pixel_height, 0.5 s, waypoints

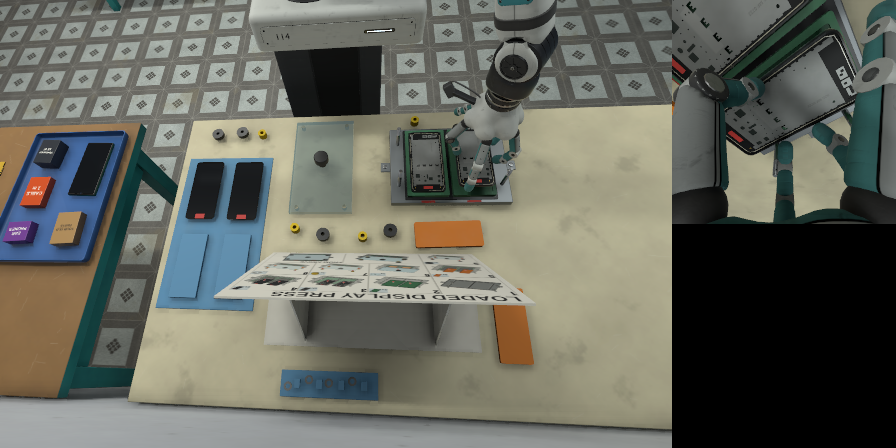R 241 669 448, -1 100 0, 100 1 -3, 66, tips 0 -42 146, 100 -33 140, 22 34 146, -22 34 146, -90 -29 145. Base. Camera 739, -9 92 39, 100 10 0

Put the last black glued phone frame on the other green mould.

R477151060500500499485t500508498i501500500m499495498r501495498l500500500 B500500500
